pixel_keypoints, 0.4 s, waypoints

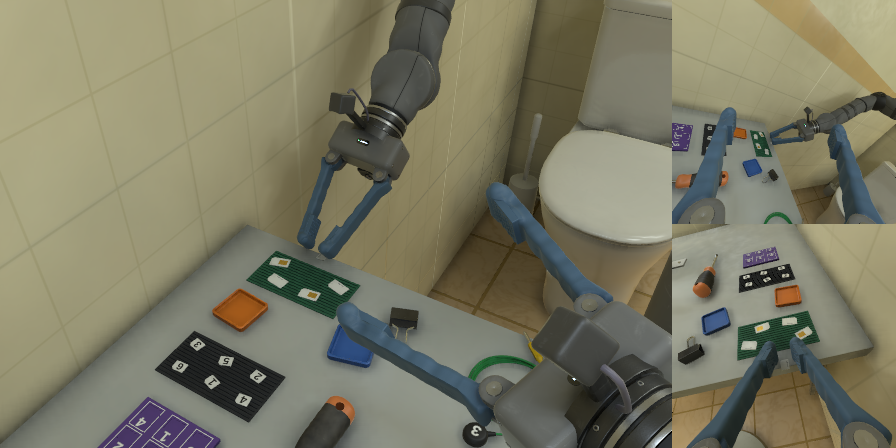R -22 23 834, -47 87 -15, -81 -36 47, 18. L 68 28 458, -52 -48 71, 78 -60 17, 124. Camera 568, -1 -78 -63

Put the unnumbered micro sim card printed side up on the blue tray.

R524411504492535505476524497 L721716500
